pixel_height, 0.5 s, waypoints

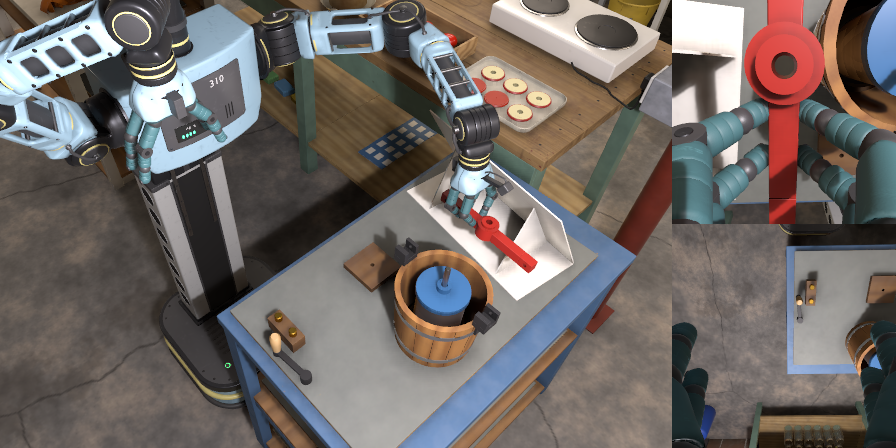R -240 607 650, 0 100 0, 75 0 66, 112, tips 19 -66 131, 19 66 131, -19 66 131, -19 -66 131. L 277 941 806, 10 99 -13, -77 0 -64, 13, tips 18 14 130, 19 -15 130, -19 -15 130, -19 14 129. Base. Camera 1199, 0 77 64, 100 0 0

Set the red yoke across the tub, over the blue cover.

R175147593500500500500 L449220318500503499487t500478489i500534478m500533480r500468480 B500500500
